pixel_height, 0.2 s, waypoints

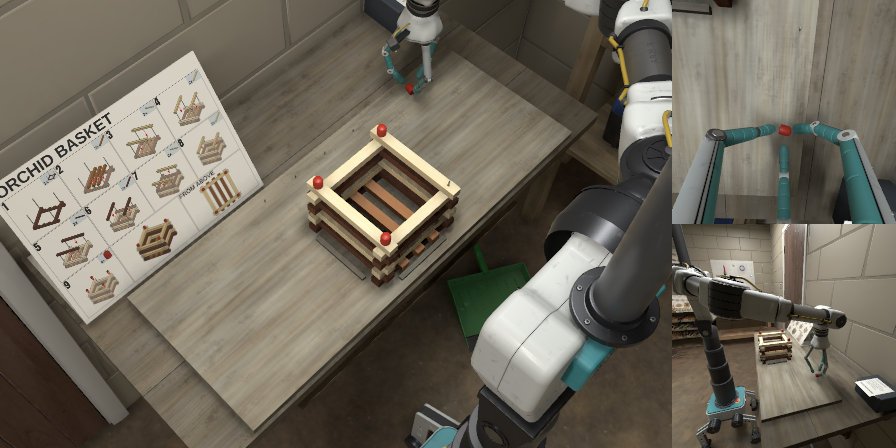R 143 1209 1087, -1 100 2, -32 -2 95, 31, tips 0 -22 200, 19 11 200, -19 11 200. Base. Camera 1264, -1 85 52, 100 1 0

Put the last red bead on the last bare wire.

R411078056500530500499t500500500i501501501m500500500 B500500500
